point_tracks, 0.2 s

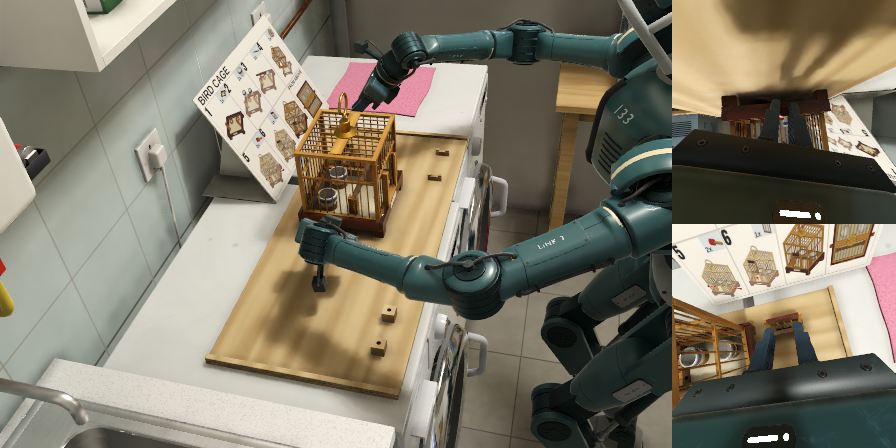R 45 -262 1611, -52 49 70, 30 -66 69, 26. L -7 23 1436, 12 -6 99, -94 -33 9, 13. Base. Camera 1852, -9 -75 -65
0: (384.0, 76.4, 1.527)
1: (351.7, 115.2, 1.595)
2: (357.4, 104.1, 1.627)
10: (323.9, 239.0, 1.317)
11: (324.2, 231.5, 1.438)
12: (339.0, 236.8, 1.435)
base: (0.000, 0.000, 0.000)

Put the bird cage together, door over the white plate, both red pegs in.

0: (383.2, 78.9, 1.532)
1: (348.1, 122.3, 1.585)
2: (358.5, 101.9, 1.645)
10: (324.9, 238.4, 1.323)
11: (325.9, 231.9, 1.443)
12: (338.5, 236.3, 1.441)
